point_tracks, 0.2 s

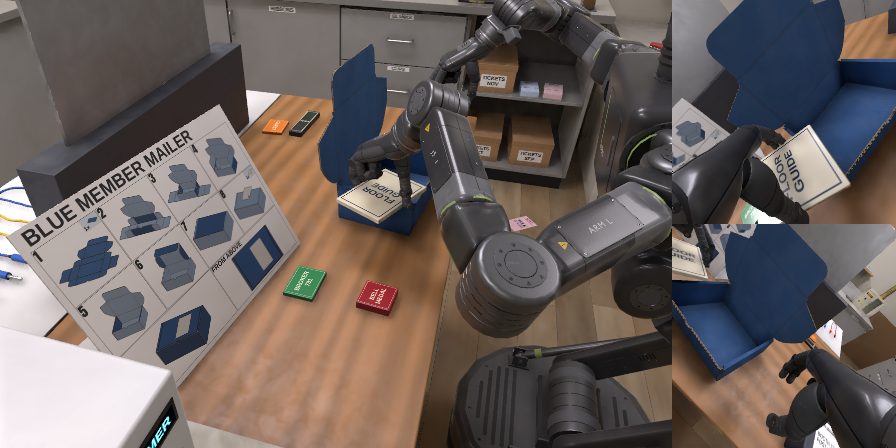R 270 -288 1200, 0 81 59, -100 -5 6, 52, tips 15 13 124, 23 80 125, 6 80 125, -10 41 66, -22 39 59. L 84 -63 952, 0 81 59, 73 40 -55, 95, tips 15 9 124, 24 -101 125, 7 -101 126, -10 -43 56, -22 -42 51. Base. Camera 637, 0 -81 -59
0: (459.3, 45.6, 1.129)
1: (467.7, 98.5, 1.198)
2: (436.3, 97.6, 1.202)
3: (0.015, 0.013, 0.124)
4: (0.023, 0.080, 0.125)
5: (0.006, 0.080, 0.125)
6: (-0.010, 0.041, 0.066)
7: (-0.022, 0.039, 0.059)
10: (384.6, 128.5, 0.881)
11: (406.4, 200.3, 0.920)
12: (357.2, 177.4, 0.983)
13: (0.015, 0.009, 0.124)
14: (0.024, -0.101, 0.125)
15: (0.007, -0.101, 0.126)
16: (-0.010, -0.043, 0.056)
17: (-0.022, -0.042, 0.051)
base: (0.000, 0.000, 0.000)

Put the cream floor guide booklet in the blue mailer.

0: (459.2, 45.6, 1.129)
1: (467.5, 98.5, 1.198)
2: (436.1, 97.5, 1.203)
5: (0.006, 0.079, 0.125)
6: (-0.010, 0.041, 0.065)
7: (-0.021, 0.039, 0.059)
10: (391.1, 114.4, 0.927)
11: (410.2, 180.7, 0.973)
12: (365.4, 164.8, 1.022)
13: (0.015, -0.008, 0.127)
14: (0.023, -0.093, 0.127)
15: (0.007, -0.093, 0.126)
